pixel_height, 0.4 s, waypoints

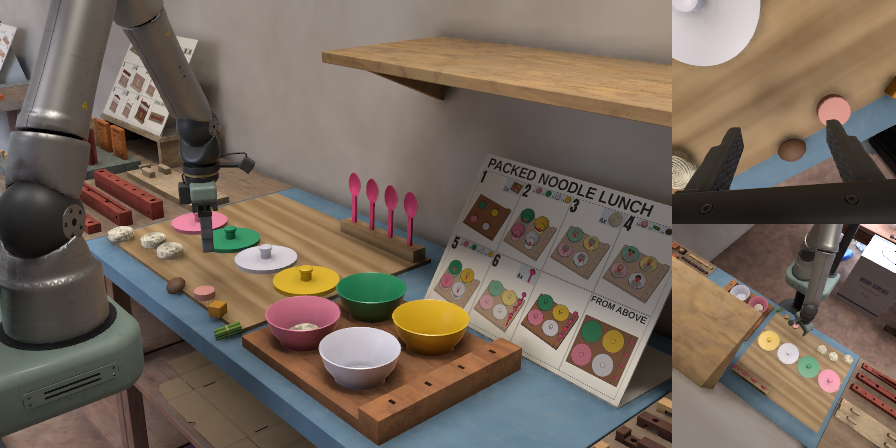R -258 546 1354, 0 100 -1, 20 -1 -98, 70. Base. Camera 650, -1 36 93, 100 2 0

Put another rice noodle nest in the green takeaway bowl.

R170226080501525501500 B500500500
